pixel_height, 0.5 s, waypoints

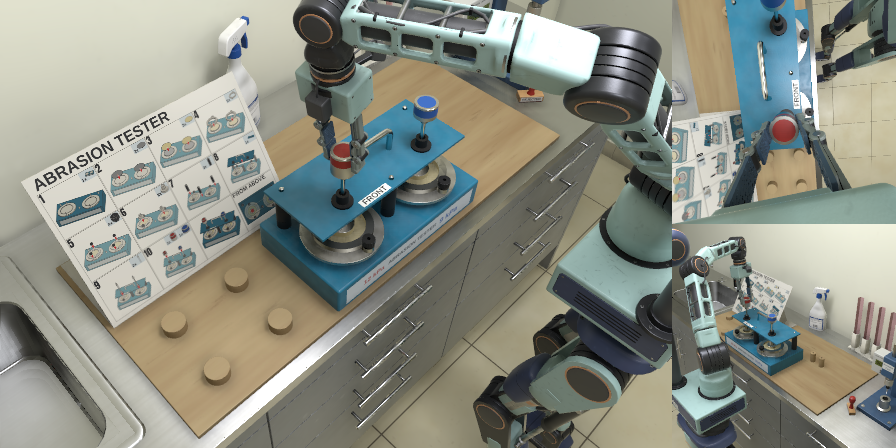R 21 711 752, 10 99 13, 81 -1 -59, 43. Base. Camera 1002, 1 76 65, 100 -1 0

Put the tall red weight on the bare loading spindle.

R342153290500500500517
